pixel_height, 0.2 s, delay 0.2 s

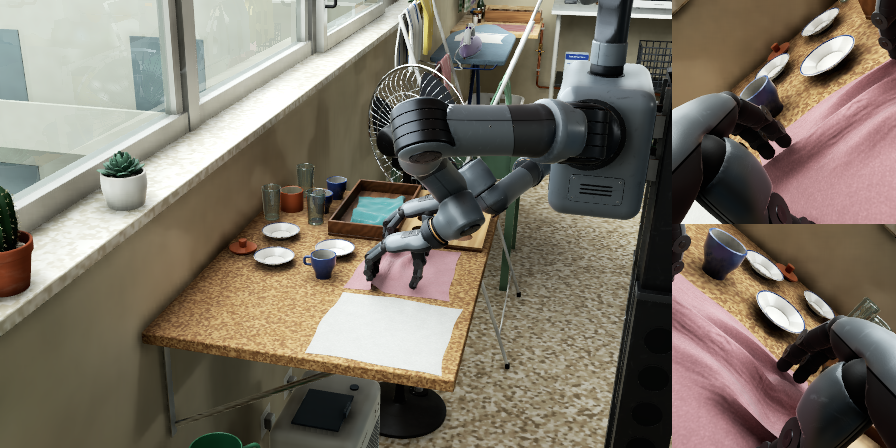R 166 769 1705, -20 98 2, -96 -20 22, 70, tips 16 3 123, 27 90 125, 6 90 125, -16 90 121. L 124 769 1543, -18 98 10, 93 20 -32, 70, tips 18 -4 123, 28 -90 125, 6 -90 124, -16 -90 121. Base. Camera 794, 0 39 92, 100 0 0

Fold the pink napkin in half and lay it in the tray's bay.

R409245023500500501499t501500500i500500500m500500500r500500500 L394276023500500500502t497502500i500500500m500500500r500500500
